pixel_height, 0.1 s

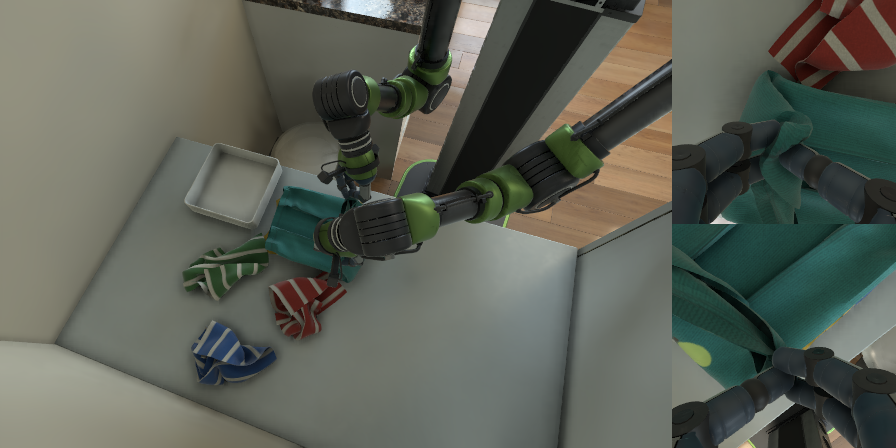R -1 703 357, -12 99 -6, -59 -2 81, 0, tips 0 -2 140, 12 2 143, -12 7 144. L -25 707 214, 0 100 5, -97 -1 22, 0, tips 0 5 140, 12 -9 145, -12 -10 145. Base. Camera 831, -5 93 37, 100 5 0

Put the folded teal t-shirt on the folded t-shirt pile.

R338189123499508497500t500517490i500488493m500484492 L328251120499497502500t500483490i500518491m500519491 B500500500
